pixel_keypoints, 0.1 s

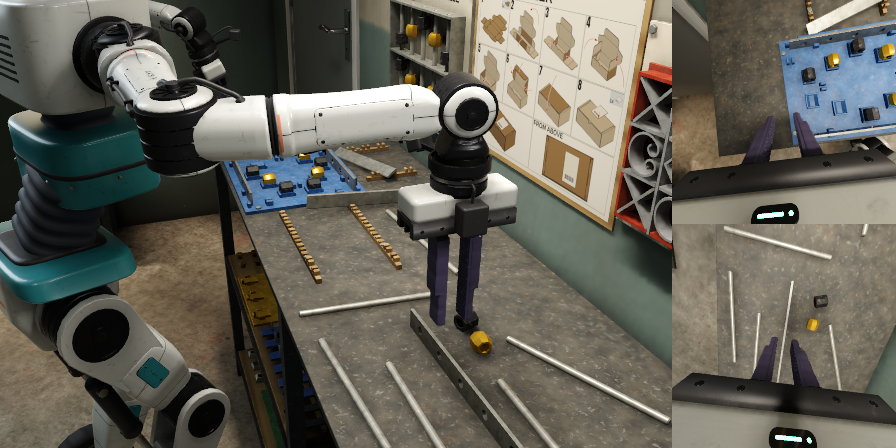R 142 106 812, 3 90 44, 95 -15 26, 25. L -236 -251 1615, 38 78 50, 29 41 -86, 36. Base. Camera 552, -2 -90 -43

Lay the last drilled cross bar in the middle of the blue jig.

R619505503598639502630629502 L381282500 B500500500
